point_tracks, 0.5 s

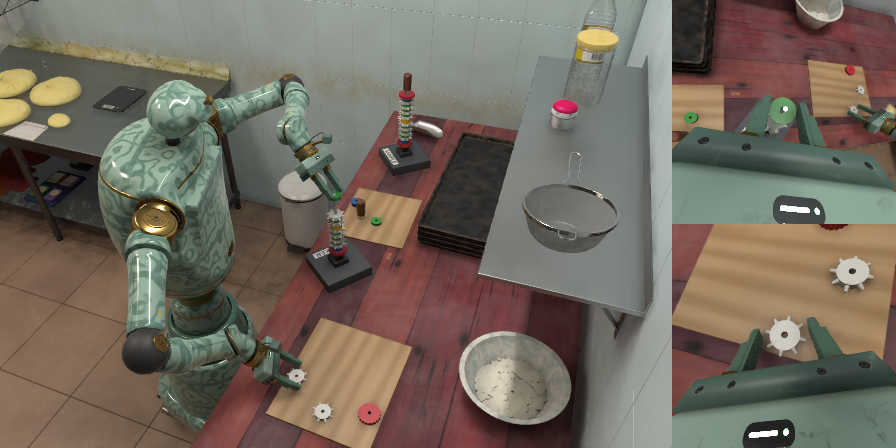R -106 399 1511, 74 50 46, 2 66 -75, 63. L -5 -93 1631, 57 81 9, -59 49 -64, 36. Base. Camera 2120, -4 -75 -66
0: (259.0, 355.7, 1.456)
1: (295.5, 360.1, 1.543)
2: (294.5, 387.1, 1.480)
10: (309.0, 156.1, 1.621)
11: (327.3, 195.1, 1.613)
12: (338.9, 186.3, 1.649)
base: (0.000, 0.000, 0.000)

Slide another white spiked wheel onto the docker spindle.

0: (258.9, 355.5, 1.457)
1: (295.2, 365.3, 1.530)
2: (294.6, 381.2, 1.494)
10: (308.4, 166.1, 1.633)
11: (328.0, 204.0, 1.634)
12: (338.3, 195.0, 1.664)
